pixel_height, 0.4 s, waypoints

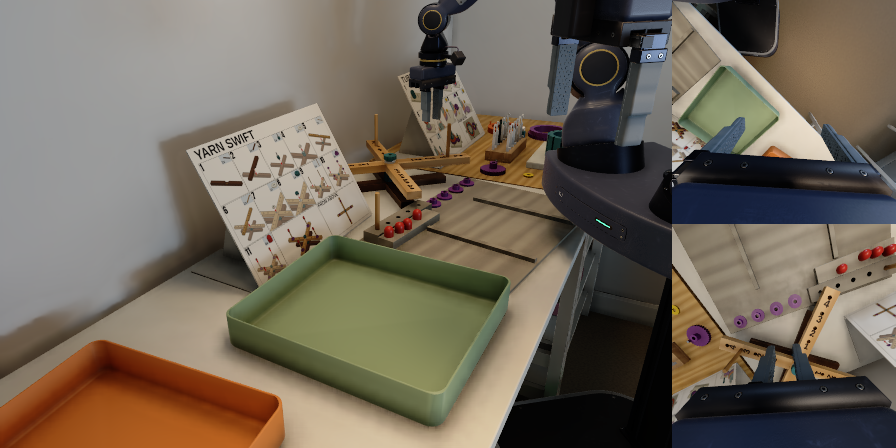R 225 320 1299, 1 100 -1, -82 0 -57, 24. L 250 136 525, 0 100 0, 16 0 -99, 110. Base. Camera 540, -1 42 91, 100 3 0

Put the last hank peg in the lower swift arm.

R403141196500498501500 L589115404 B500500500
